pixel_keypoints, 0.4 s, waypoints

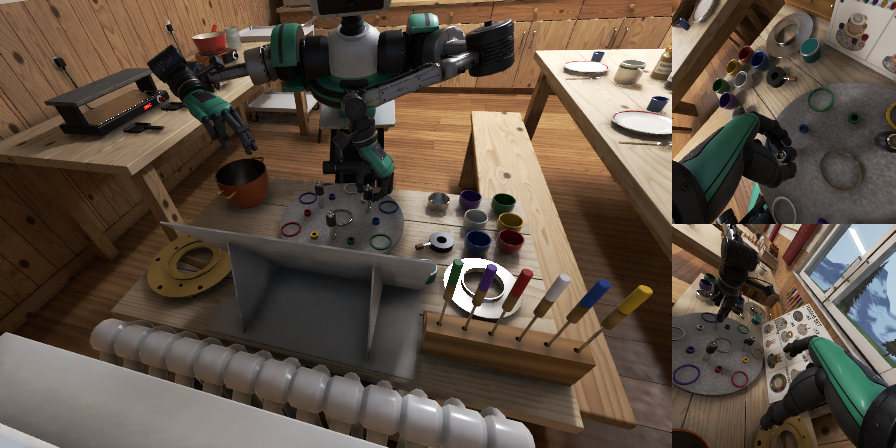R -228 -179 698, 27 81 52, 72 19 -67, 96, tips 15 -12 123, 23 106 124, 6 106 125, -10 40 67, -21 39 60. L 85 -83 797, -21 64 74, -89 -44 12, 25, tips 15 -27 124, 24 -67 125, 6 -67 125, -10 -40 66, -21 -40 59. Base. Camera 1261, -7 -74 -67

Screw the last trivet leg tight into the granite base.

R376303502389383501414384501t500500500i500500500m500500500r500499500l500500500 L546398499526449499535455501t503476492i499512497m499512496r500500497l500500498 B501500500
